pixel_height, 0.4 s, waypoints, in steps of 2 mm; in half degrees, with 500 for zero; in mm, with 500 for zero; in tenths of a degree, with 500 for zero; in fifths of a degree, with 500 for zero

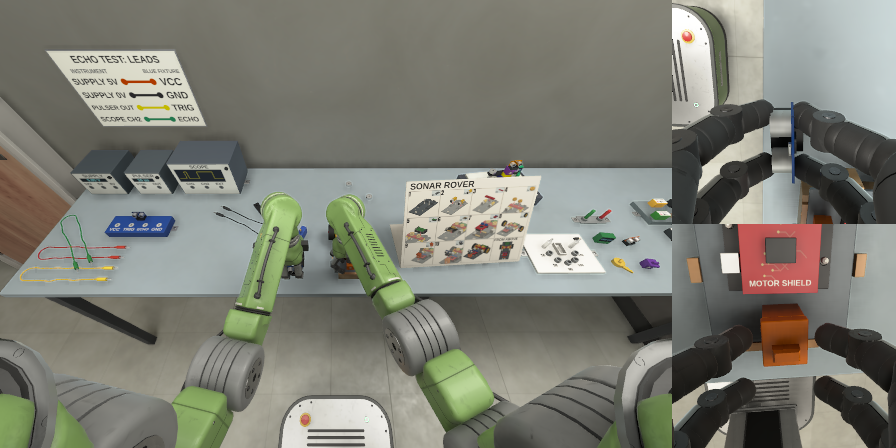R 46 727 409, 9 100 0, 100 -9 1, 36, tips 19 -26 146, 18 26 147, -18 27 147, -18 -27 147. L -120 683 371, 0 100 0, -2 0 100, 8, tips 18 10 147, 18 -14 147, -18 -12 147, -18 13 146. Base. Head 0 52. Camera 1607, 0 79 62, 100 0 0

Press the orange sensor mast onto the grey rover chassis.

R350262446500500500501i500500500m500500500r500500500 L294268462500500500492t500486493i500520491m500515494r500485494
